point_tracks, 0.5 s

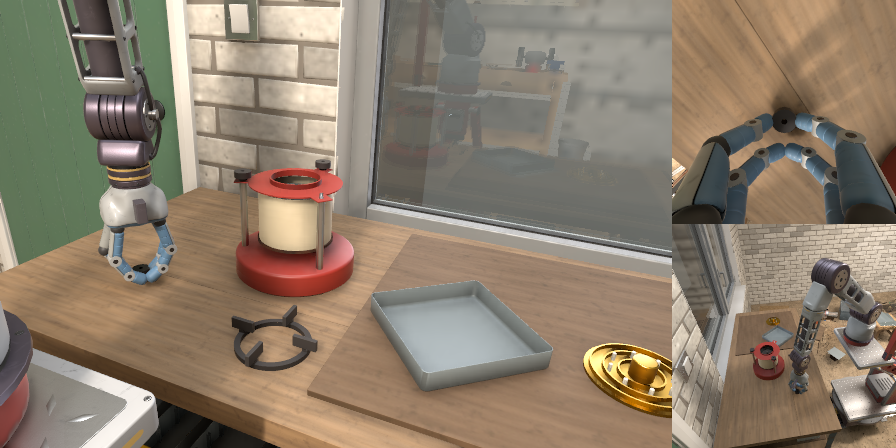R -310 76 764, -4 92 39, 83 -18 52, 22, tips 19 -18 147, 18 20 147, -18 8 143, -18 -6 143. Camera 402, 4 -92 -39
0: (132.6, 200.3, 0.718)
1: (128.0, 273.7, 0.753)
2: (155.6, 267.4, 0.775)
3: (0.019, -0.018, 0.147)
4: (0.018, 0.020, 0.147)
5: (-0.018, 0.008, 0.143)
6: (-0.018, -0.006, 0.143)

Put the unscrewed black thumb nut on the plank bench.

0: (133.0, 204.1, 0.720)
1: (127.0, 277.3, 0.754)
2: (157.3, 270.4, 0.779)
3: (0.019, -0.021, 0.147)
4: (0.018, 0.022, 0.147)
5: (-0.018, 0.009, 0.143)
6: (-0.018, -0.007, 0.143)
